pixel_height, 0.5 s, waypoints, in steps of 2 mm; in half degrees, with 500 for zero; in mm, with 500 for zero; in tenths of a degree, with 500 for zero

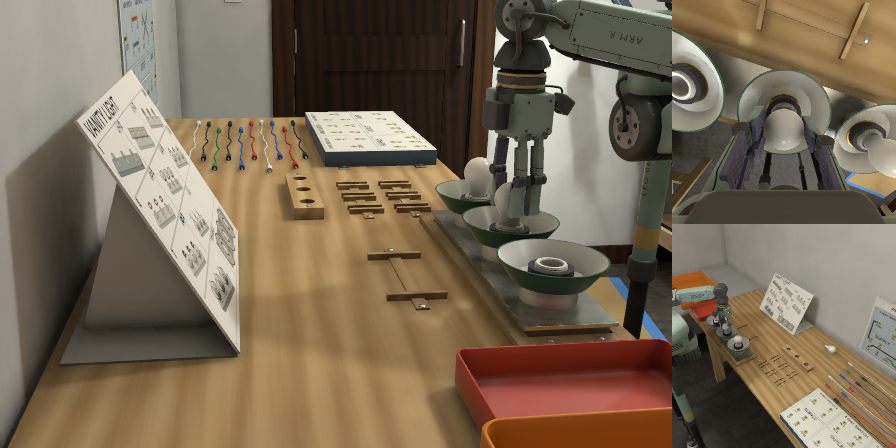R 245 291 1012, 0 100 0, -40 0 91, 45. Base. Camera 1253, 0 31 95, 100 -1 0

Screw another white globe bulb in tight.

R511198480500560500495 B500500500
